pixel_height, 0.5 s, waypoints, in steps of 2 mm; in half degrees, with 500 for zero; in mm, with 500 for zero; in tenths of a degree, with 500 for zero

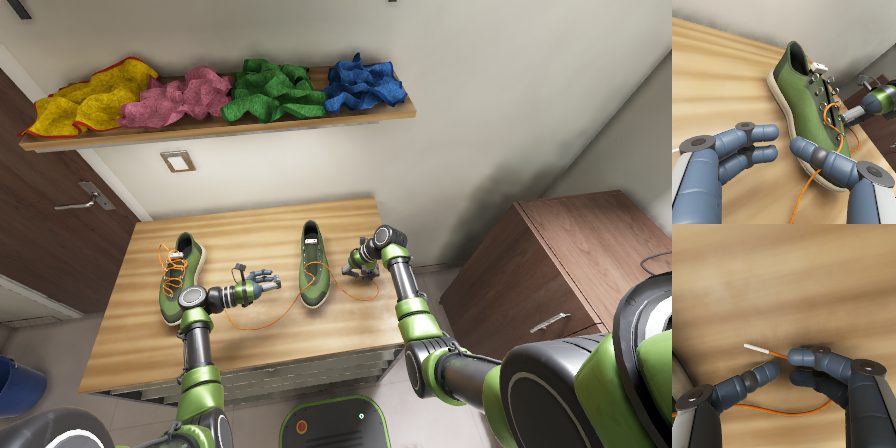R 85 896 439, 0 100 -1, 100 0 4, 8, tips 0 -13 129, 12 12 131, -12 12 131. L -193 813 401, 55 50 67, 83 -41 -37, 10, tips 0 14 129, 12 -13 131, -12 -13 131. Base. Camera 1785, 0 80 60, 100 0 0

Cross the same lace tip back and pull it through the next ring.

R359277438500501500499t500500500i500501500m500500499 L274275486t500500500i500501500m500500500 B500500500
